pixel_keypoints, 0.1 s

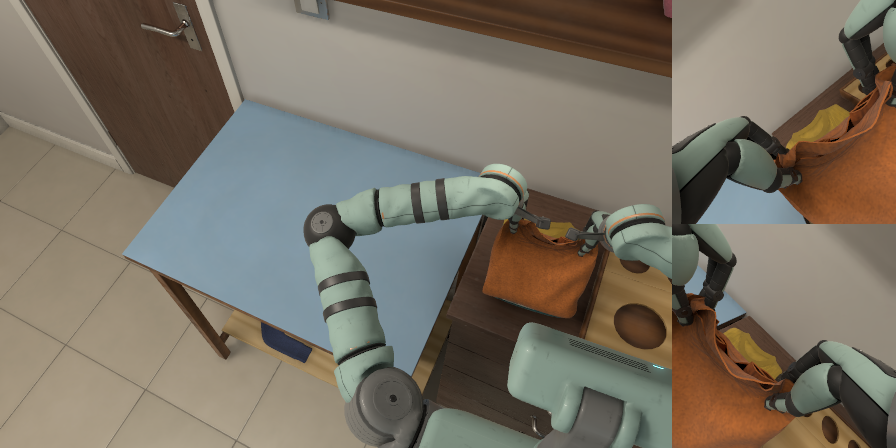R 461 41 1017, -9 59 81, 37 -73 57, 2, tips 12 28 106, 18 43 106, 1 42 106. L 348 1 1056, 18 68 71, -44 71 -56, 1, tips 12 -30 105, 18 -44 106, 2 -44 106. Base. Camera 1125, -10 -55 -83

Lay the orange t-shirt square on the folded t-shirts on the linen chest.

R777465518745530515745521512t503526490i499485493m503492496 L682425517677498515680491512t503476490i498517492m502508496 B500500500
